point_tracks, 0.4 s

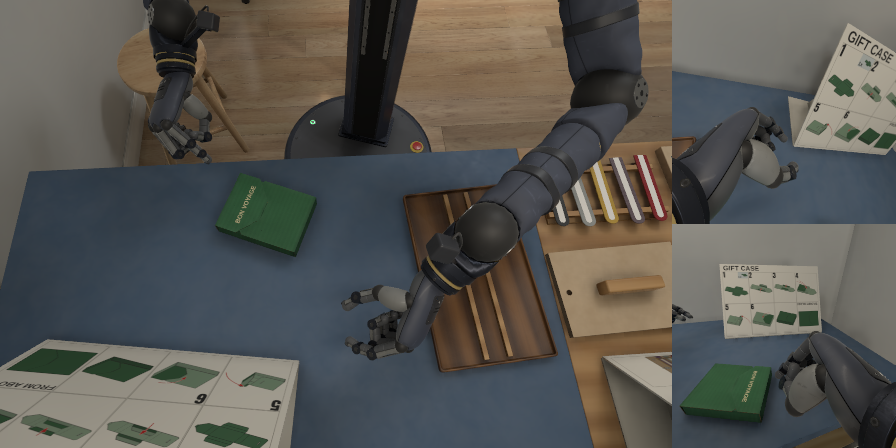R -221 -114 679, 42 75 51, -50 66 -56, 0, tips 21 44 80, 18 48 125, 6 44 74, -10 40 66, -22 38 59. L 23 141 569, -84 15 51, -9 -99 14, 21, tips 15 -22 123, 16 -71 124, 6 -43 72, -10 -40 65, -22 -40 59. Base. Camera 1501, 1 -36 -93
0: (158.1, 90.4, 0.618)
1: (208.1, 152.2, 0.684)
2: (200.0, 158.9, 0.673)
3: (0.021, 0.044, 0.080)
4: (0.018, 0.048, 0.125)
5: (0.006, 0.044, 0.074)
6: (-0.010, 0.040, 0.066)
7: (-0.022, 0.038, 0.059)
10: (433.3, 320.5, 0.508)
11: (349.8, 308.2, 0.572)
12: (352.6, 337.4, 0.567)
13: (0.015, -0.022, 0.123)
14: (0.016, -0.071, 0.124)
15: (0.006, -0.043, 0.072)
16: (-0.010, -0.040, 0.065)
17: (-0.022, -0.040, 0.059)
base: (0.000, 0.000, 0.000)

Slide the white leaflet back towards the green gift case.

0: (157.8, 90.5, 0.618)
1: (207.9, 152.2, 0.684)
2: (199.9, 159.0, 0.673)
4: (0.017, 0.048, 0.124)
5: (0.006, 0.044, 0.075)
6: (-0.010, 0.040, 0.067)
7: (-0.022, 0.038, 0.060)
10: (411.3, 372.2, 0.512)
11: (323.8, 353.7, 0.561)
12: (332.8, 392.7, 0.565)
13: (0.015, -0.010, 0.124)
14: (0.015, -0.083, 0.125)
15: (0.006, -0.043, 0.075)
17: (-0.021, -0.039, 0.060)
